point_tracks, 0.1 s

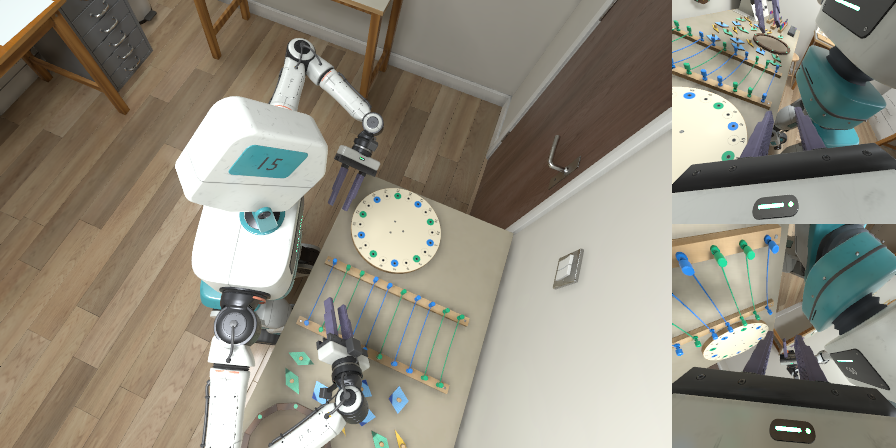R -1 219 983, -14 -62 77, -70 -49 -52, 40. L 9 -62 1144, -40 91 13, -85 -32 -41, 41. Base. Camera 1184, 5 -36 -93
0: (341.2, 345.8, 0.890)
1: (342.4, 310.1, 0.998)
2: (326.4, 301.6, 0.967)
10: (353.7, 166.6, 1.129)
11: (329.4, 199.6, 1.131)
12: (346.3, 206.2, 1.156)
base: (0.000, 0.000, 0.000)

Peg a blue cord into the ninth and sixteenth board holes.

0: (333.6, 351.3, 0.904)
1: (330.0, 318.3, 1.016)
2: (322.4, 305.7, 0.979)
10: (353.1, 181.2, 1.119)
11: (327.6, 213.2, 1.134)
12: (345.5, 220.8, 1.146)
